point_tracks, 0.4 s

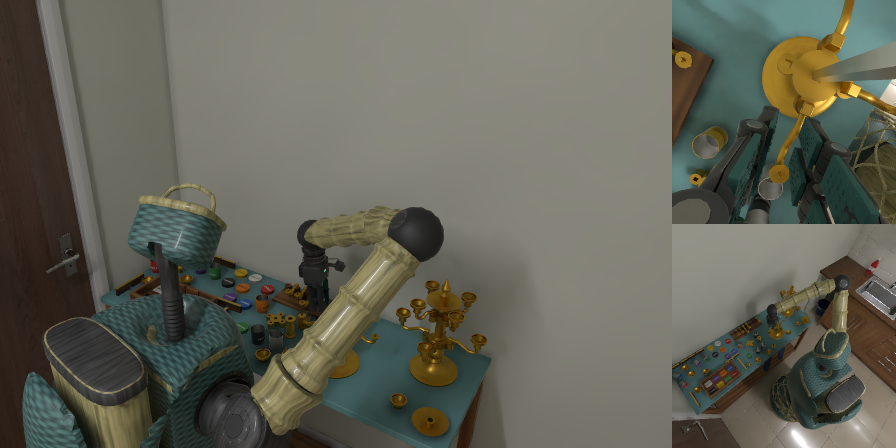R -50 238 1674, 7 90 43, -29 43 -85, 22. Camera 1174, 4 -89 -46
0: (314.8, 267.6, 1.623)
1: (320.5, 298.3, 1.692)
2: (316.0, 306.1, 1.656)

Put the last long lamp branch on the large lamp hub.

0: (308.1, 256.4, 1.700)
1: (311.3, 284.6, 1.777)
2: (314.0, 292.1, 1.741)
